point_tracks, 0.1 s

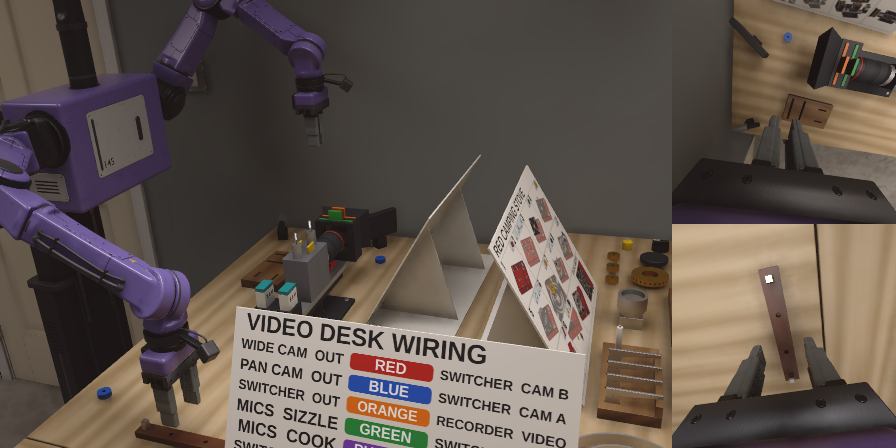R -254 300 1128, 7 93 37, -38 37 -85, 51. L -49 -204 1676, 8 92 37, -37 37 -85, 15. Base. Camera 755, -8 -92 -37
0: (168.0, 343.1, 1.083)
1: (192.2, 393.5, 1.158)
2: (167.1, 419.5, 1.097)
10: (310.1, 90.0, 1.631)
11: (311.9, 141.1, 1.661)
12: (317.5, 137.2, 1.691)
base: (0.000, 0.000, 0.000)

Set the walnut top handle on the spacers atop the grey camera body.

0: (169.4, 351.4, 1.090)
1: (193.6, 401.2, 1.164)
2: (168.8, 427.4, 1.103)
10: (310.2, 90.0, 1.632)
11: (311.9, 141.0, 1.661)
12: (317.5, 137.2, 1.691)
